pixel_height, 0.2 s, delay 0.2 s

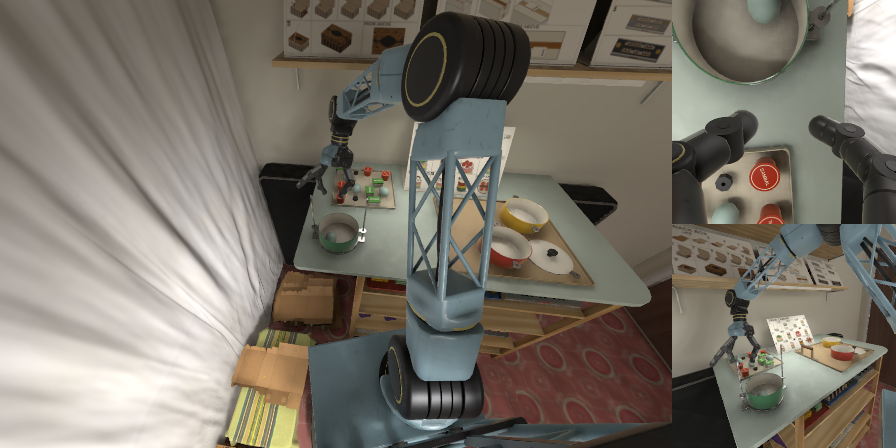R -12 553 668, -13 95 -27, -98 -8 20, 43, tips 0 -34 176, 30 125 157, 0 32 178, -30 124 157. Base. Camera 696, 0 74 67, 100 0 0

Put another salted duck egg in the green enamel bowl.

R335177144504467497499t500499500i500500500m500500500r500500500 B500500500
